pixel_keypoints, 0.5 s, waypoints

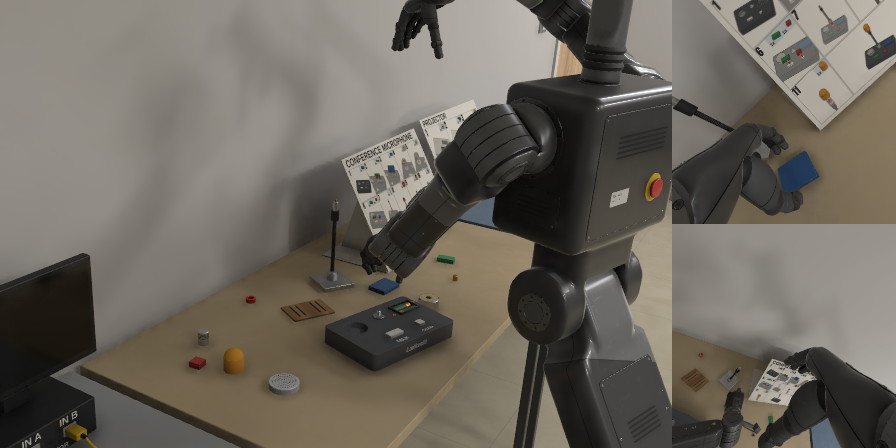R 166 -356 1606, -5 94 35, -65 -29 71, 96, tips 15 -12 123, 21 106 124, 4 106 125, -13 107 122, -28 104 102. L 116 115 1859, -5 94 35, 78 25 -57, 63, tips 15 -8 125, 24 -85 125, 6 -86 125, -10 -40 66, -21 -39 59. Base. Camera 799, 5 -93 -35

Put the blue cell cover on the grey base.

R585149500 L551512504559590505535576502t501493500i500505500m500504500r500500499l501500499 B500500500
